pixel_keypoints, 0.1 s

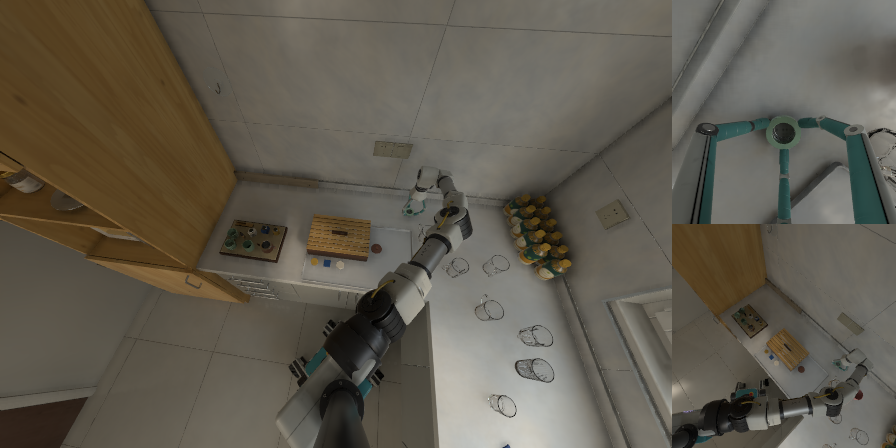R 414 -70 1262, 1 51 86, 2 86 -51, 49, tips 0 -31 199, 26 16 199, -26 16 199. Base. Head -46 59. Camera 1076, 0 -51 -86

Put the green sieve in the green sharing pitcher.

R580452465573467465575479471t500513497i484490496m517489495 B500500500
